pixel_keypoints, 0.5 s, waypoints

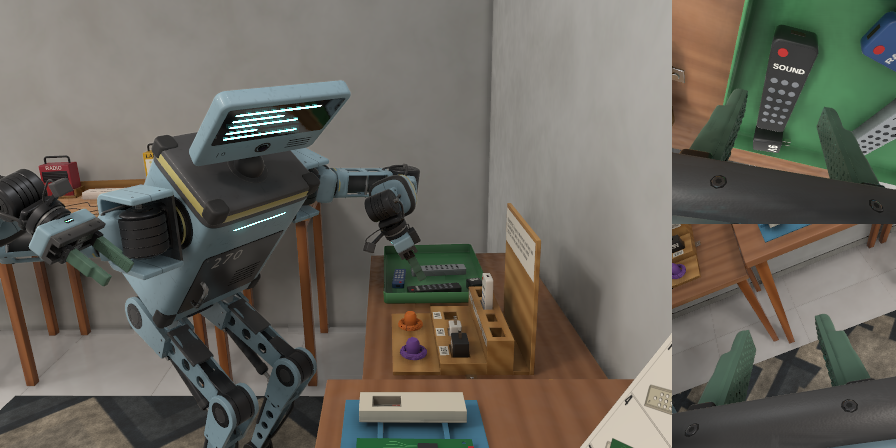R -366 76 933, 80 60 -5, -27 29 -92, 50. L 219 125 1510, 48 83 29, -8 -29 95, 58. Base. Camera 643, -5 -96 -29

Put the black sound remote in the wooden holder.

R223503500 L569540510585586510593603510 B500500500
